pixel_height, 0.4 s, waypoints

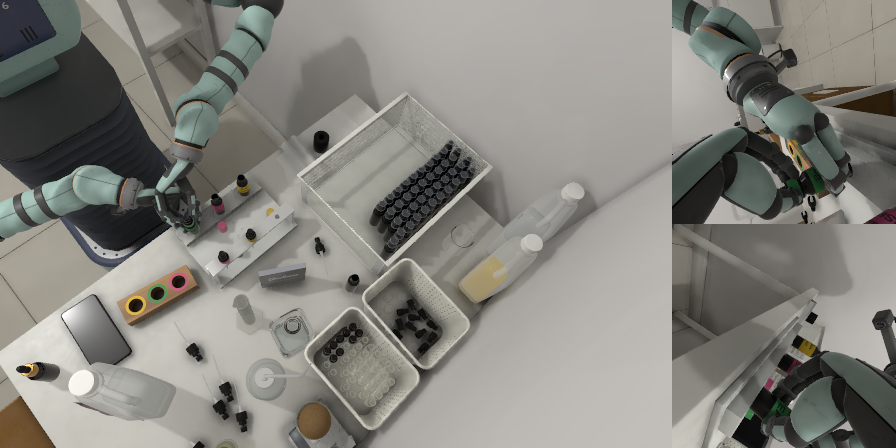R -228 882 359, 66 31 -68, 72 -1 70, 17, tips 11 22 105, 18 51 105, 6 51 105. L -231 841 358, 37 61 -70, 89 0 47, 9, tips 10 -27 104, 20 -46 104, 8 -51 105. Base. Camera 928, 9 92 38, 100 -9 0

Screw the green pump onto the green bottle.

R190222045499500500505t500497500i499503500m500503500 L184215086500500500505t499502500i500498500m497498500 B500500500
